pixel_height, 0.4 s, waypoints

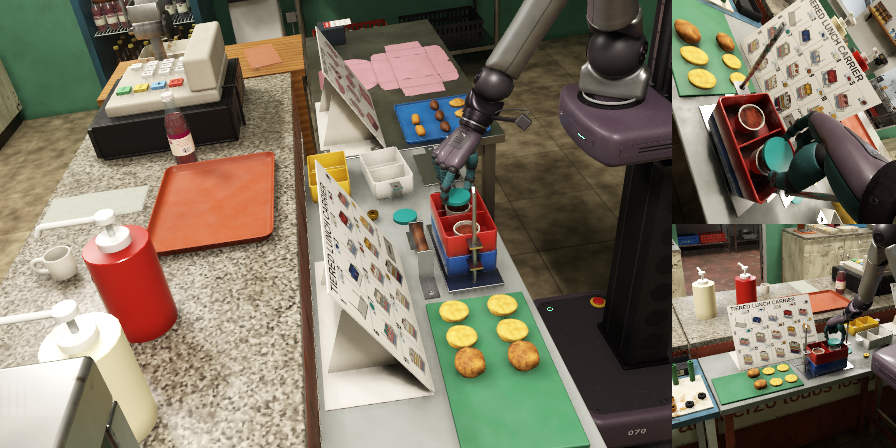R 164 730 1134, -6 100 7, -77 0 -63, 35, tips 15 13 124, 15 81 125, 6 45 63, -10 42 56, -22 41 51. Base. Camera 872, -7 56 82, 99 13 0

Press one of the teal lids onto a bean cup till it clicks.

R456192139500500500485t501513499i501488499m500500500r500500500l501499501 B500500500
